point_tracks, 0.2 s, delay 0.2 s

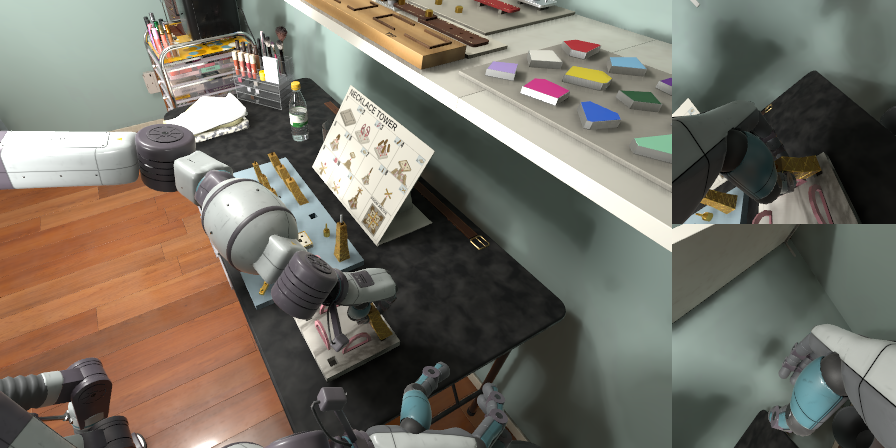R 176 224 544, 51 -35 78, 85 36 -39, 45, tips 21 26 153, 30 91 154, 6 91 154. L 76 183 823, 8 58 81, -84 47 -26, 7, tips 22 -39 153, 24 -76 155, 9 -56 79. Base. Camera 1540, -2 -72 -70
0: (434.8, 456.0, 0.450)
1: (439.9, 373.4, 0.557)
2: (485.5, 397.9, 0.532)
3: (0.021, 0.026, 0.153)
4: (0.030, 0.091, 0.154)
5: (0.006, 0.091, 0.154)
10: (371.3, 285.0, 0.725)
11: (366.1, 314.2, 0.819)
12: (376.7, 307.4, 0.826)
13: (0.022, -0.039, 0.153)
14: (0.024, -0.076, 0.155)
15: (0.009, -0.056, 0.079)
base: (0.000, 0.000, 0.000)

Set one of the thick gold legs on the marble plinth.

0: (434.5, 455.8, 0.451)
1: (439.7, 373.4, 0.557)
2: (485.2, 397.8, 0.532)
3: (0.022, 0.025, 0.153)
10: (370.9, 289.0, 0.732)
11: (367.2, 316.7, 0.827)
12: (375.0, 311.6, 0.832)
13: (0.025, -0.061, 0.146)
14: (0.028, -0.055, 0.146)
